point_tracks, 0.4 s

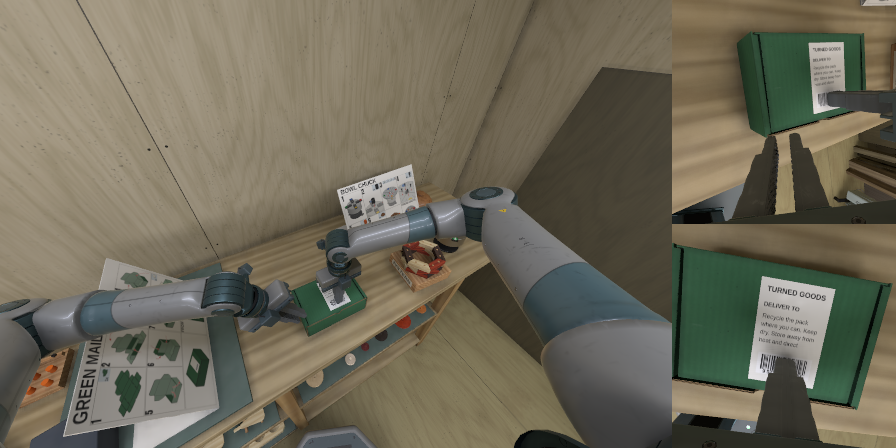R 8 248 748, 0 74 67, 88 -32 36, 0. L -106 262 639, 43 48 76, 76 -65 -2, 14. Base. Camera 772, 0 -74 -67
0: (337.8, 276.5, 0.667)
1: (334.8, 298.7, 0.744)
2: (340.0, 296.1, 0.751)
10: (270.3, 306.5, 0.547)
11: (302.3, 311.0, 0.638)
12: (293.3, 318.7, 0.639)
base: (0.000, 0.000, 0.000)

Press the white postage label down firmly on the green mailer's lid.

0: (345.1, 274.2, 0.679)
1: (341.4, 296.3, 0.756)
2: (346.5, 293.7, 0.764)
10: (270.5, 306.5, 0.547)
11: (302.5, 311.0, 0.638)
12: (293.5, 318.7, 0.638)
